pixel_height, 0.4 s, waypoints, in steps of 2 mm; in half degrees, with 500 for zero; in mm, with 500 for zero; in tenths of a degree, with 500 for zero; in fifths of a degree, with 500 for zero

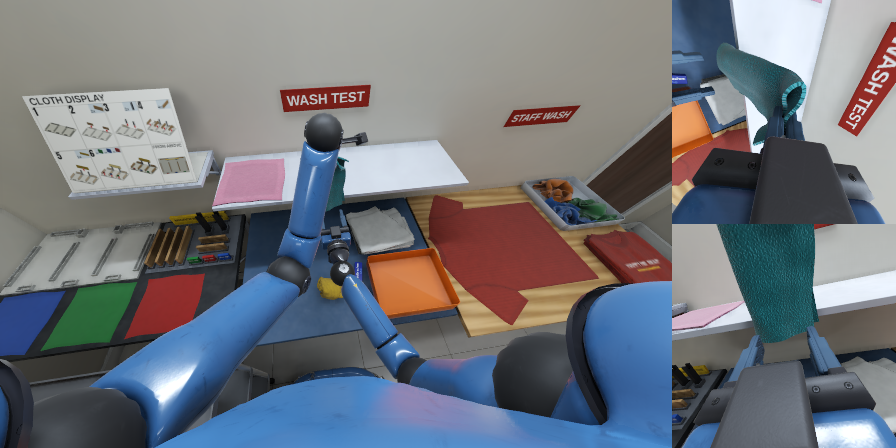R -18 616 521, -17 -5 98, 99 0 17, 63. L -25 407 569, 0 74 67, -2 -67 74, 7. Base. Head -6 52. Camera 1761, 0 79 62, 100 0 0

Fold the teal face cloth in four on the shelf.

R330213573500500500500 L327157677500500500494 B500500500 E500500
